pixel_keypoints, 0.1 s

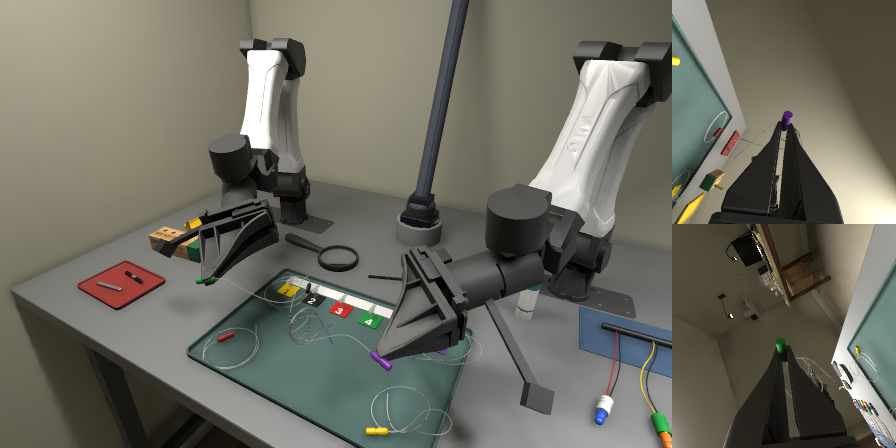R -167 68 500, 20 60 -77, 22 74 64, 7. L 54 131 395, -95 30 -11, -15 -70 -70, 7. Camera 422, -1 -89 -46

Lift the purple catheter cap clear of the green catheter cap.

R377494499369566502376583496 L655630499550679503551695495
